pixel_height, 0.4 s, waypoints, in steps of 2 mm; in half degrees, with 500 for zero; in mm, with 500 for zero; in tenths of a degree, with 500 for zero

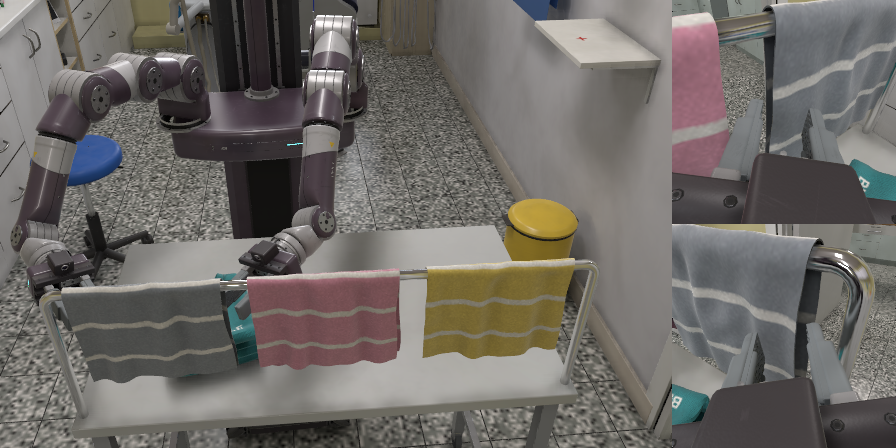R -406 691 756, 62 12 -78, -76 -16 -63, 39. L -173 693 778, -57 14 -81, -80 15 58, 36. Base. Camera 1696, -1 57 82, 100 1 0

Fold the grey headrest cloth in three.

R092318502500500500500 L222309501500500500500 B500500500
